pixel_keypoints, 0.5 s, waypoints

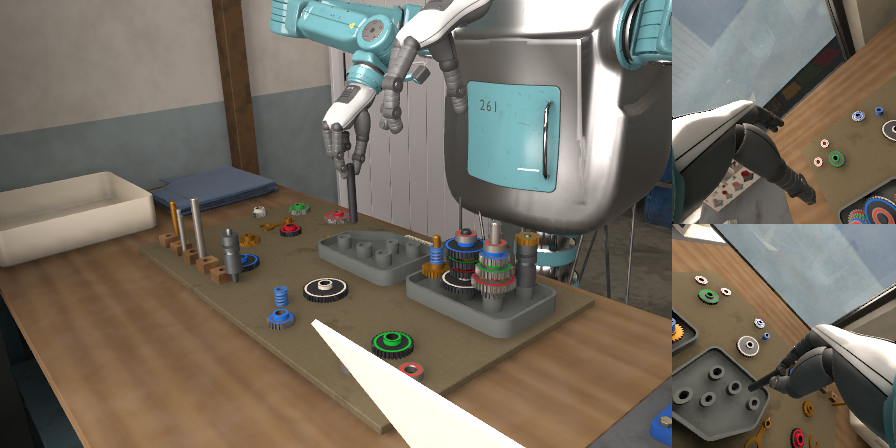R 22 -92 977, 6 94 34, -75 27 -60, 2, tips 15 34 124, 16 57 125, 6 44 63. L 105 -130 675, 6 94 34, 78 -26 57, 96, tips 15 12 123, 21 -106 124, 4 -106 125. Base. Camera 1227, -6 -94 -34

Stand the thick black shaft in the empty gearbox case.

R513319500520426499514429499t502513496i502486495m500500500 L588165500 B500500500
